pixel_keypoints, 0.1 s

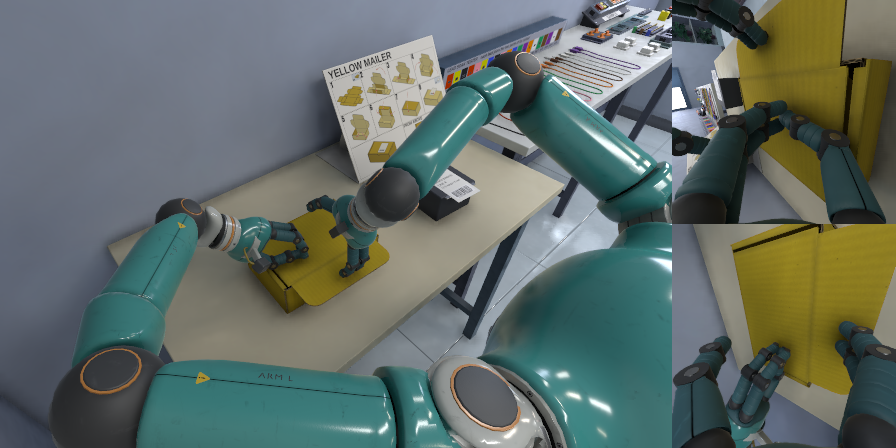R -9 26 724, -36 28 89, 51 86 -6, 119, tips 0 -69 146, 12 68 147, -12 67 147. L -74 54 747, 68 24 69, -58 75 31, 0, tips 0 3 145, 12 -5 146, -12 -6 146. Base. Camera 1444, 0 -73 -68

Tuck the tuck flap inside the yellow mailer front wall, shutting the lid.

R520506523475483520513581519t500501500i500500500m500500500 L409520500458546500464535500t500499499i500502499m500501499 B500500500
